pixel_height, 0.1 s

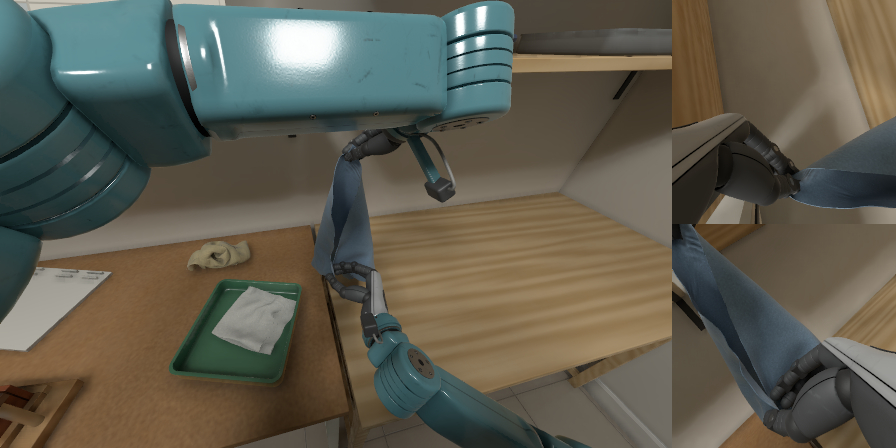R -1 376 310, -80 17 57, 58 0 81, 11, tips 15 33 124, 21 58 125, 4 60 125. L 29 144 378, -66 61 43, -51 5 -86, 0, tips 15 -43 124, 22 -51 126, 4 -44 123. Base. Head -12 38. Camera 551, 0 62 79, 100 0 0

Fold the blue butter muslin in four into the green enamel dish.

R333272175502507503494t500503500i500496500m500496500 L352154407t504471486i497522489m501506497 B500500500 E499500
